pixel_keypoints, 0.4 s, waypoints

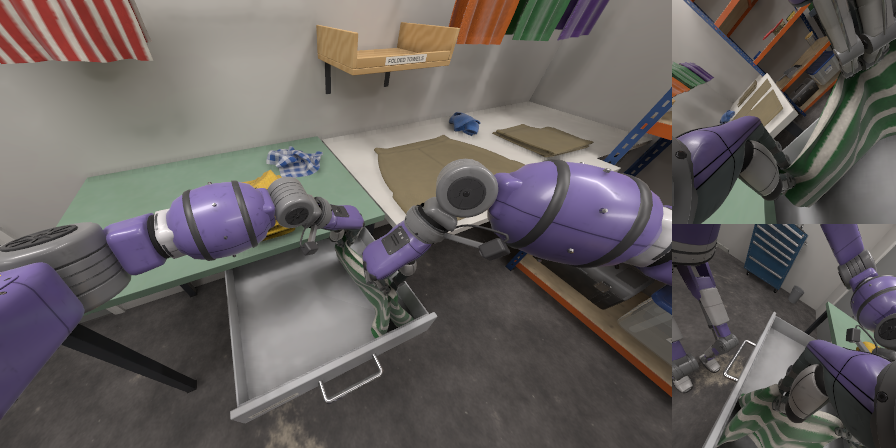R 95 120 421, 11 68 72, -97 25 -8, 0, tips 16 33 124, 21 47 125, 4 46 126, -13 47 122. L 29 44 569, 4 55 83, -92 35 -18, 0, tips 15 -33 123, 21 -47 125, 3 -45 124, -12 -47 122. Base. Head 0 45. Camera 1250, 0 -71 -71

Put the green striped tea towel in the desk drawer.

R490610602516639576507644585t503532485i498480489m502490493r500500500 L471529548485556548491551541t504468485i498520490m502508495r500500500 B500500500
